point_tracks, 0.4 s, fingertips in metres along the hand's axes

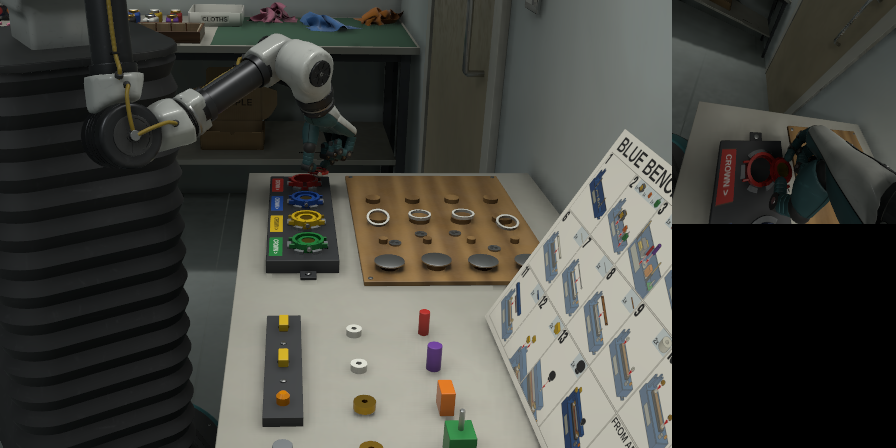R -31 -92 1511, -11 95 30, 51 -20 84, 13, tips 17 27 107, 17 66 108, 6 43 68, -10 41 61, -22 40 55. Base. Camera 551, 2 -92 -39
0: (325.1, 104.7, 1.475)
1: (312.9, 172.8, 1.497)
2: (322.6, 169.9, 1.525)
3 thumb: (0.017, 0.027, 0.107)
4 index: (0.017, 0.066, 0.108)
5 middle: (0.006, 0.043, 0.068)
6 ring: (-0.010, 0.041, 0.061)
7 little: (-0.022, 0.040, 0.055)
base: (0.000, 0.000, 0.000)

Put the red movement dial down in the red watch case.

0: (313.2, 105.8, 1.483)
1: (300.7, 172.8, 1.508)
2: (307.3, 171.5, 1.524)
3 thumb: (0.017, 0.029, 0.106)
4 index: (0.017, 0.063, 0.107)
5 middle: (0.006, 0.043, 0.069)
6 ring: (-0.011, 0.042, 0.061)
7 little: (-0.021, 0.040, 0.055)
